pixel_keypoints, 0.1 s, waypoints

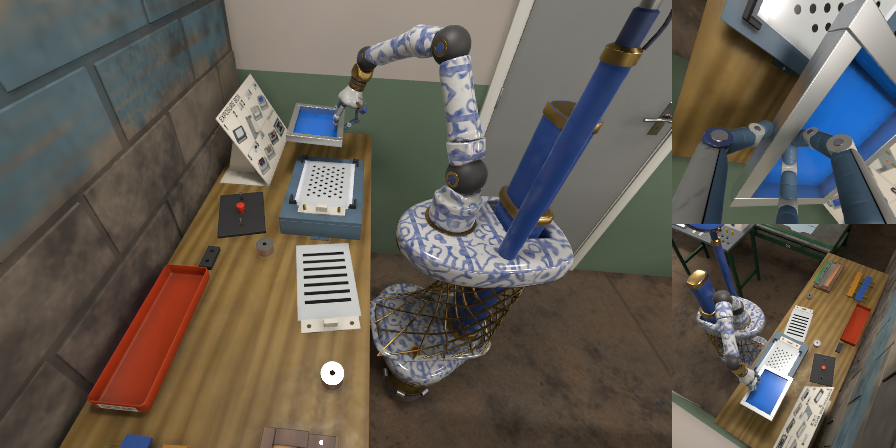R 15 -379 1265, -36 67 64, -93 -29 -22, 17, tips 0 -22 145, 6 12 142, -7 12 142. Base. Camera 1612, 3 -73 -68

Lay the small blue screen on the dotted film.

R513305442504353444498351446t500524487i484482486m516482486 B500500500
